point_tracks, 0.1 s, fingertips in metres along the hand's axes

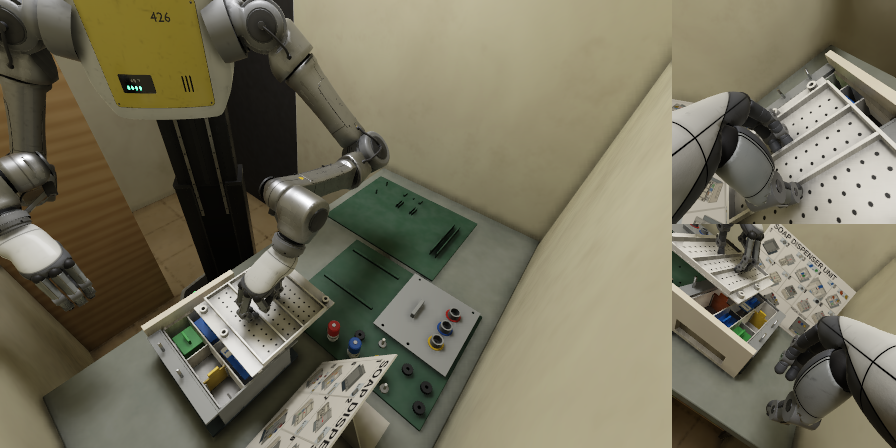R -508 129 613, 1 77 64, 81 37 -46, 33, tips 15 26 135, 25 75 135, 6 76 135, -11 76 131. L -156 170 669, -6 73 68, 67 -47 58, 44, tips 13 -19 134, 26 -80 135, 7 -80 135, -11 -47 60. Base. Camera 752, 6 -74 -67
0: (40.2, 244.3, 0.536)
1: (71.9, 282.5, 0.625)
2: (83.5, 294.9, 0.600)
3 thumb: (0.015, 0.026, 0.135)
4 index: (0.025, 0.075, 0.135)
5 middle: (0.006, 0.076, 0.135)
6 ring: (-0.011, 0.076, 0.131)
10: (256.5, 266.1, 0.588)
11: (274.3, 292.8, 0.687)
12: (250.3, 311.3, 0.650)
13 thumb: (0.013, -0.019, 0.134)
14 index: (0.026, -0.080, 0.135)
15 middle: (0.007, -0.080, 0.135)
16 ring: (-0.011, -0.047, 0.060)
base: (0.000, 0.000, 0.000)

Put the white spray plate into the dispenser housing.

0: (39.8, 244.3, 0.536)
1: (71.6, 282.5, 0.625)
2: (83.2, 295.0, 0.600)
5 middle: (0.006, 0.075, 0.135)
10: (224.0, 282.9, 0.555)
11: (244.5, 311.0, 0.650)
12: (223.5, 326.6, 0.621)
13 thumb: (0.014, -0.046, 0.127)
14 index: (0.024, -0.067, 0.132)
15 middle: (0.006, -0.068, 0.132)
